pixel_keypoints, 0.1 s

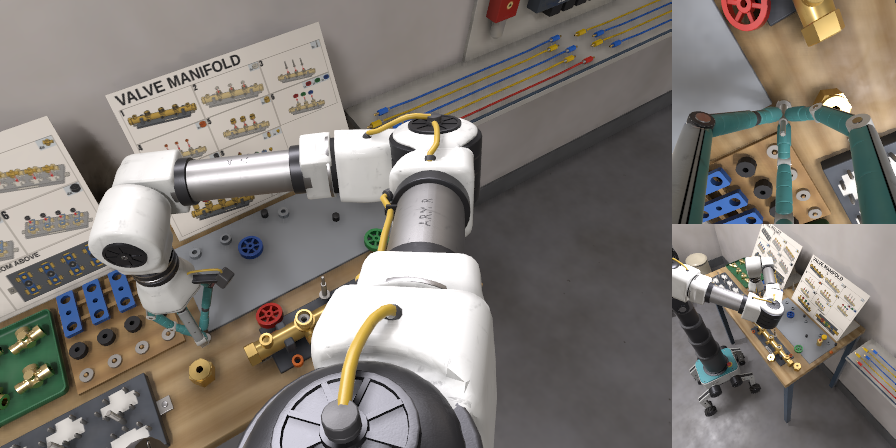R -228 178 771, 3 59 81, -46 73 -51, 5, tips 0 -9 199, 7 4 199, -9 5 199. Base. Camera 769, -3 -59 -81

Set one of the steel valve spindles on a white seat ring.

R341608500367650498360665501t500510496i487492493m513492494 B500500500
